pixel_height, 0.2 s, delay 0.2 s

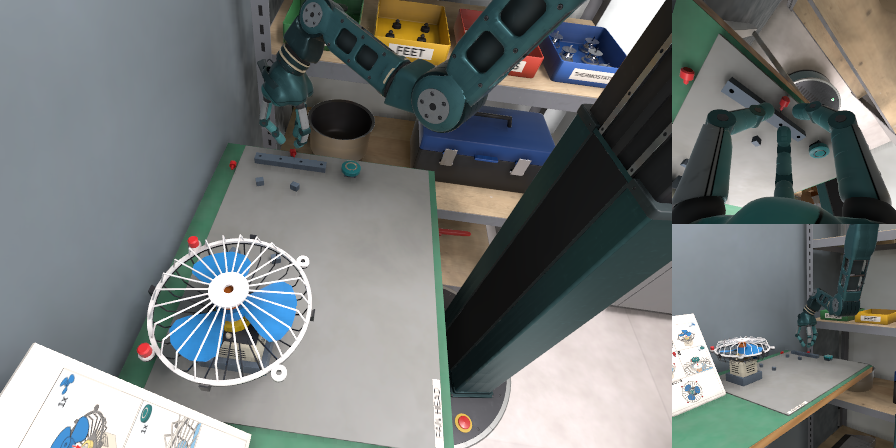R -54 521 661, 7 100 -7, 99 -6 13, 26, tips 0 -23 152, 18 10 152, -18 11 152. Base. Camera 578, 6 77 63, 100 -8 0

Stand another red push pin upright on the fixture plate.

R293133058505444508503t500499500i502501500m499501500 B500500500
